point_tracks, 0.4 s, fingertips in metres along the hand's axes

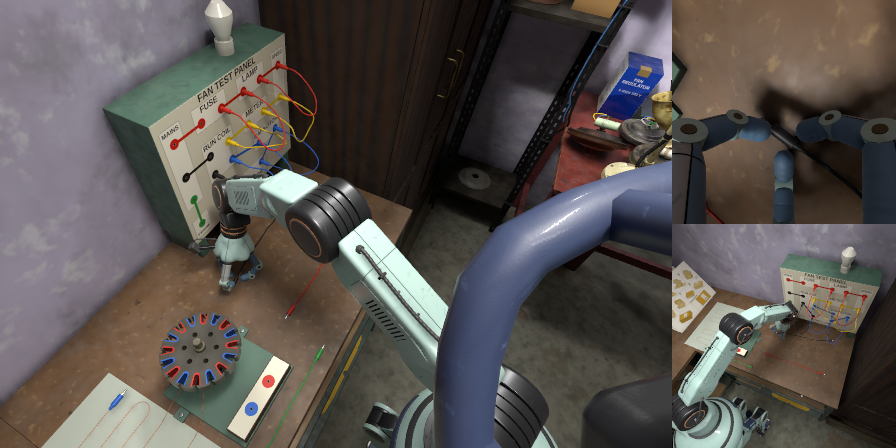R -260 147 959, -12 85 51, 18 -48 86, 26, tips 0 -21 133, 18 10 132, -18 11 133. Base. Camera 852, 5 -63 -77
0: (233.1, 241.7, 0.898)
1: (230.1, 286.1, 0.939)
2: (237.5, 275.0, 0.979)
3 thumb: (0.000, -0.021, 0.133)
4 index: (0.018, 0.010, 0.132)
5 middle: (-0.018, 0.011, 0.133)
base: (0.000, 0.000, 0.000)

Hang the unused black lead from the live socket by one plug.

0: (233.5, 242.6, 0.901)
1: (231.2, 285.6, 0.946)
2: (237.1, 276.8, 0.978)
3 thumb: (0.000, -0.016, 0.133)
4 index: (0.014, 0.008, 0.133)
5 middle: (-0.014, 0.009, 0.133)
